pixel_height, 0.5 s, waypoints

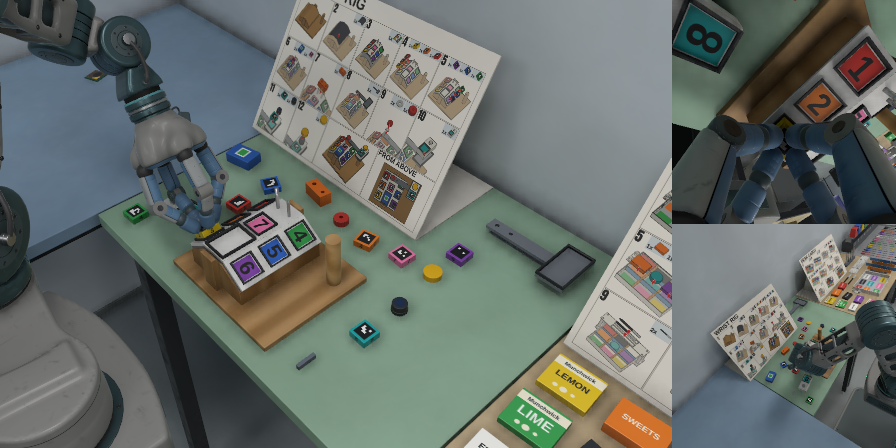R -201 667 746, 37 83 -42, 56 -57 -61, 11, tips 0 -14 157, 15 0 156, 0 15 156, -15 0 156. Base. Camera 747, -1 67 74, 100 1 0

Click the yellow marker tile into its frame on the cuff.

R202220076500500500489t500507497i490500495m500490495r510500495 B500500500
